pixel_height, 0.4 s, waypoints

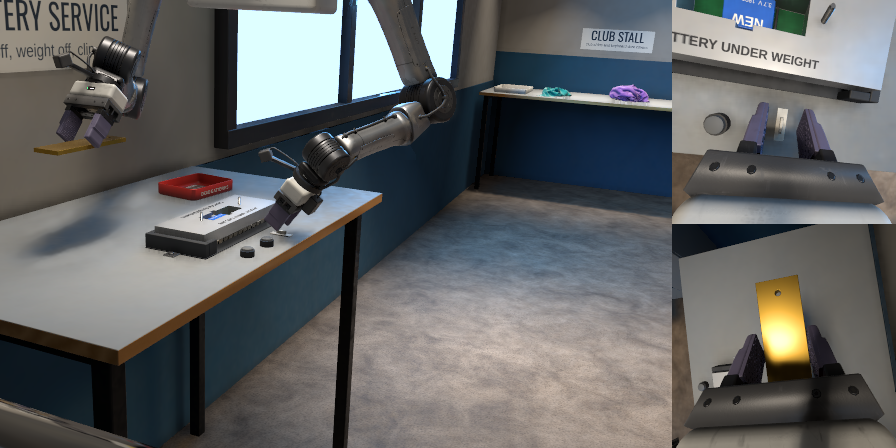R -461 231 1327, -24 76 -60, -92 0 38, 54. L -97 407 1454, -53 82 22, 39 0 92, 37. Base. Camera 442, 1 27 96, 100 -5 0

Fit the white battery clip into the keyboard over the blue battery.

R079134213500500500490 L278223024500500499475 B500500500
